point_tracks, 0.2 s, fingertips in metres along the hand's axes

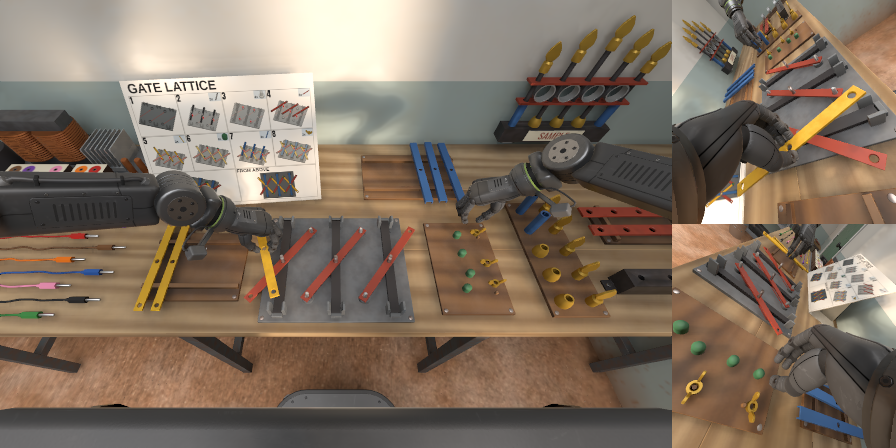R 304 -14 633, 0 57 82, -98 -15 10, 16, tips 13 25 104, 20 54 106, 5 54 105, -8 34 55, -18 33 50. L -150 49 594, -2 58 82, -95 23 -19, 13, tips 13 -26 104, 20 -52 105, 5 -52 105, -8 -34 49, -18 -33 44. Base. Head 0 55. Camera 595, 0 -57 -82
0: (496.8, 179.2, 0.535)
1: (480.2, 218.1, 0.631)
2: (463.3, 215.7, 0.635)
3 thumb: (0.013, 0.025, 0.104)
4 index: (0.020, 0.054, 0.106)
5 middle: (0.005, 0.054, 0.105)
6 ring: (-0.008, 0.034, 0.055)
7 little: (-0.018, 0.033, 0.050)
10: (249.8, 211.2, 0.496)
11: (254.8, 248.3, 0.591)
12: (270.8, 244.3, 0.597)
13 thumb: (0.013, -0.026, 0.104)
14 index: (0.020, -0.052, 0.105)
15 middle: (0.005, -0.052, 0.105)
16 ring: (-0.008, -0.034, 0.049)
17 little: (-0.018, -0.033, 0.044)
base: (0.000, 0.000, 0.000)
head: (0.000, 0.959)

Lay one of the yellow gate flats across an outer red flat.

0: (496.7, 179.4, 0.535)
1: (480.0, 218.2, 0.632)
2: (463.2, 215.8, 0.635)
4 index: (0.020, 0.053, 0.105)
5 middle: (0.005, 0.053, 0.105)
7 little: (-0.017, 0.033, 0.049)
10: (293.1, 211.7, 0.495)
11: (295.4, 248.5, 0.590)
12: (304.6, 244.8, 0.596)
13 thumb: (0.014, -0.039, 0.100)
14 index: (0.019, -0.046, 0.103)
15 middle: (0.005, -0.046, 0.102)
16 ring: (-0.008, -0.034, 0.048)
17 little: (-0.018, -0.034, 0.043)
